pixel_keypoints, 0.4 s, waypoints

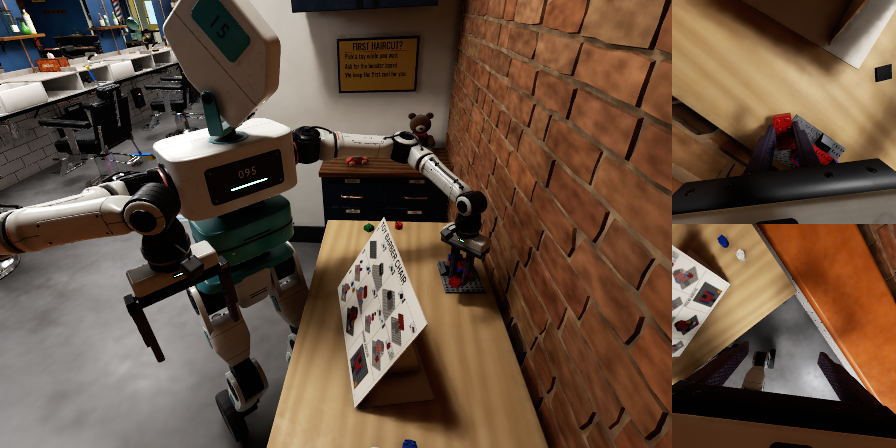R -252 198 654, 5 85 53, -79 36 -50, 128. L 375 165 1096, 5 85 53, -65 -38 66, 30. Base. Camera 819, -5 -85 -53

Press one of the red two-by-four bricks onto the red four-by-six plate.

R344585500 L631507532622554519629556542 B500500500
